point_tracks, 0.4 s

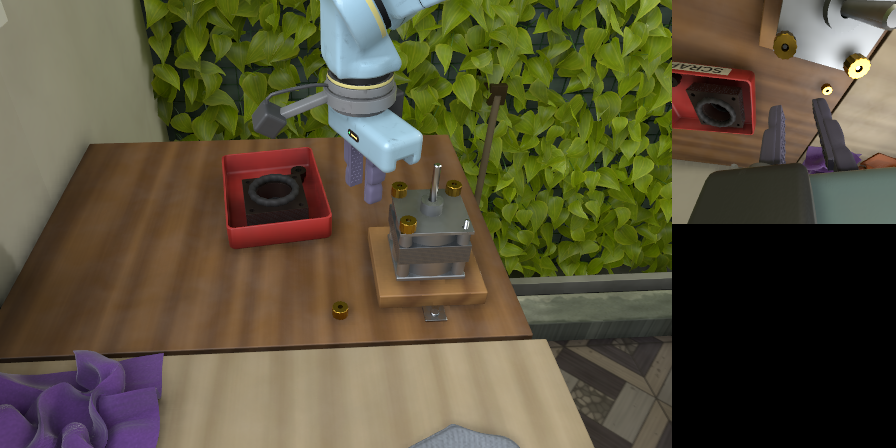R 23 -51 598, 0 77 64, 51 55 -66, 26. Camera 463, 1 -77 -63
0: (359.5, 69.6, 0.521)
1: (344.8, 164.9, 0.613)
2: (367.8, 186.0, 0.583)

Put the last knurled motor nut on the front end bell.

0: (338.5, 99.3, 0.511)
1: (315.4, 201.9, 0.588)
2: (358.5, 205.1, 0.585)
